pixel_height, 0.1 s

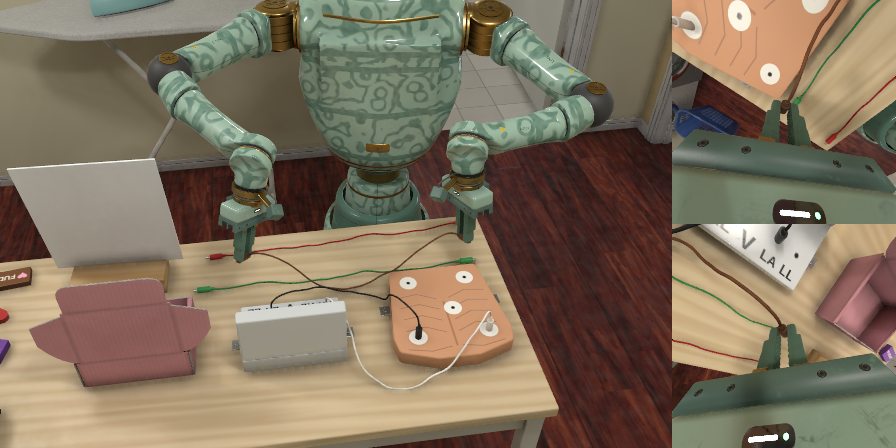R -211 955 1012, -18 95 -24, -57 -30 -77, 11. L 247 966 1071, 5 99 -14, -46 14 87, 12. Base. Camera 1080, -2 66 75, 100 2 0

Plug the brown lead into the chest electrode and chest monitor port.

R252255137487515481489 L463239122489492520488 B500500500
